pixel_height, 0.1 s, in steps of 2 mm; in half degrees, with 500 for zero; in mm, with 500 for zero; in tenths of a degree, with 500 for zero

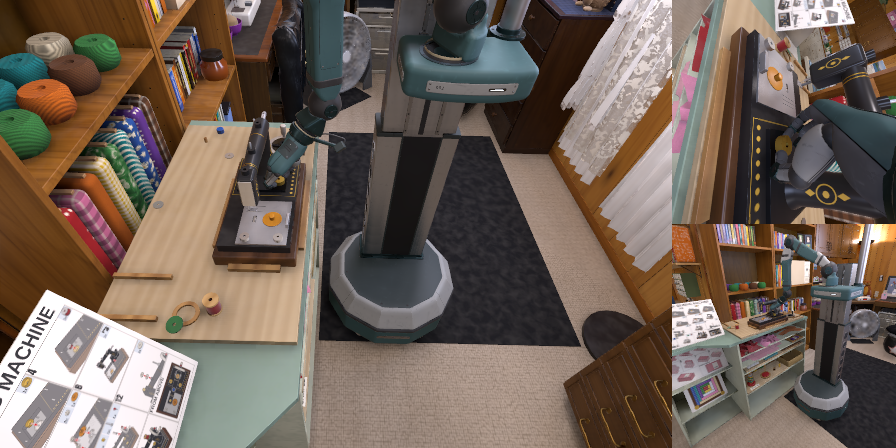R -135 650 712, -26 94 23, -66 0 -75, 11, tips 15 30 106, 17 66 110, 6 45 70. Base. Camera 1606, 2 75 66, 100 -2 0

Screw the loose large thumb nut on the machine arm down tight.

R277181478500500501506t501495500i500504498m500500500 B500500500
